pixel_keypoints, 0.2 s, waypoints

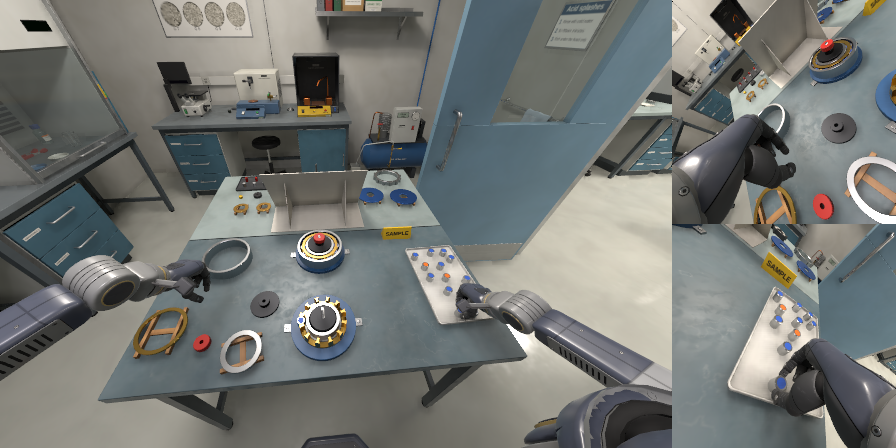R 383 262 686, 0 75 66, 6 -66 75, 9, tips 15 28 124, 15 62 125, 6 44 72, -10 40 64, -21 39 57. L -342 176 574, 0 76 65, -9 65 -75, 6, tips 15 -32 125, 16 -62 125, 6 -44 74, -10 -40 66, -22 -39 60. Base. Camera 682, 0 -76 -65

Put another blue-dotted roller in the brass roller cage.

R638586470623625479620616469t501514496i502488496m500500497r500500497l500500499 L346556499365605505368596495t500500499i500500500m500500500r500500499l500500500 B500500500
